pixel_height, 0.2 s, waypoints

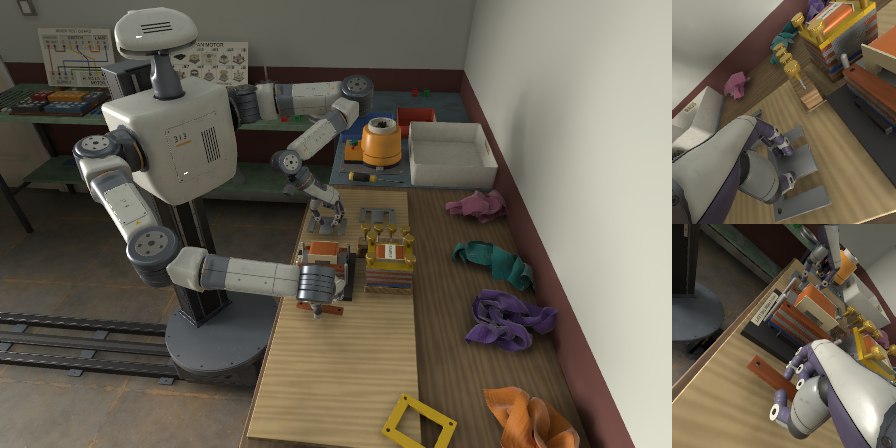R -48 770 663, 0 100 0, 14 0 99, 7, tips 18 31 107, 18 61 108, 6 45 62, -10 43 56, -22 42 51. L -37 747 986, 3 100 0, -100 3 4, 22, tips 13 -30 123, 24 -64 125, 6 -69 125, -10 -42 56, -22 -42 51. Base. Camera 807, -1 61 79, 100 2 0

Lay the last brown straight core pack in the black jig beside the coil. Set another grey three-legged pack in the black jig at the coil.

R320309037500500500493t502519489i504481488m500500500r500500500l501499501 L327220076500498500485t505472488i498515495m499515494r500500501l500500500 B500500500
